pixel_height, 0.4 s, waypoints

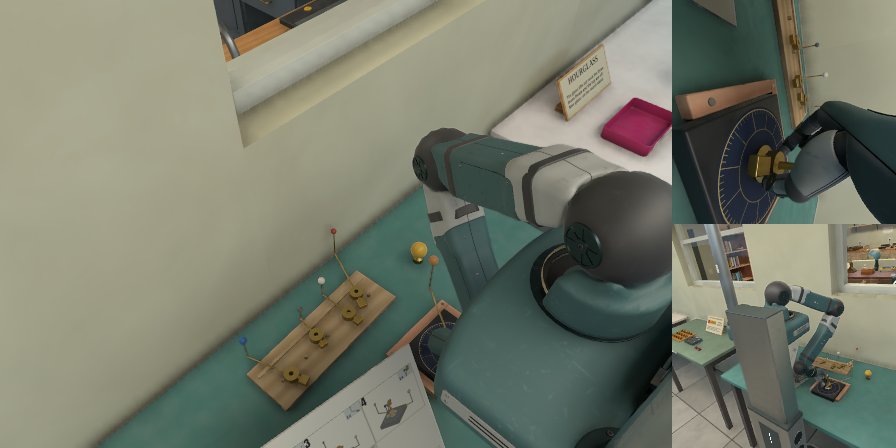R 202 1012 574, 27 82 51, -88 -1 48, 14, tips 15 27 124, 16 67 125, 6 45 62. Base. Camera 1062, -3 74 67, 100 3 0

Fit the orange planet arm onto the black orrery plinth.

R451342058500500500512t500489500i500510500m500500502
